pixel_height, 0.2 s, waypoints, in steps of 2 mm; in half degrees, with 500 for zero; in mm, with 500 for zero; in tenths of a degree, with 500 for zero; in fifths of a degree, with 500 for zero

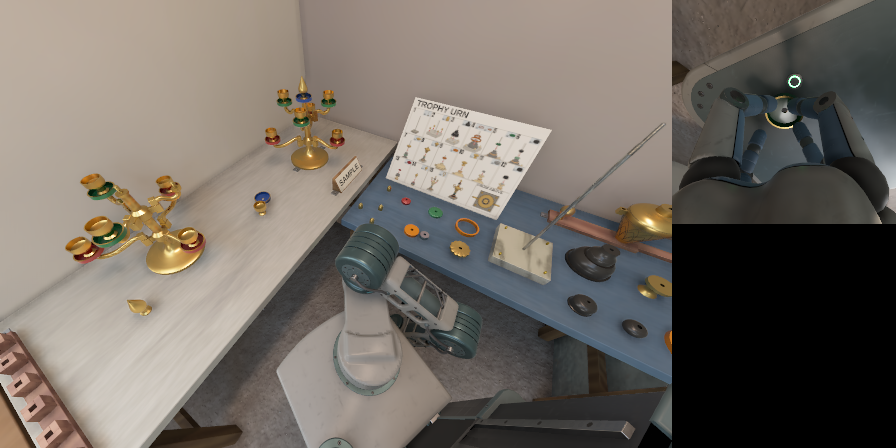R 159 1089 222, -1 100 -1, -55 -1 -84, 38, tips 0 -25 156, 20 0 157, 0 32 158, -52 0 158. Base. Head -33 51. Camera 1367, 0 77 63, 100 0 0

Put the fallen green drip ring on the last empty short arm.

R373347139500500500501t500495501i505500502m500496499r500500500 B500500500 E500500
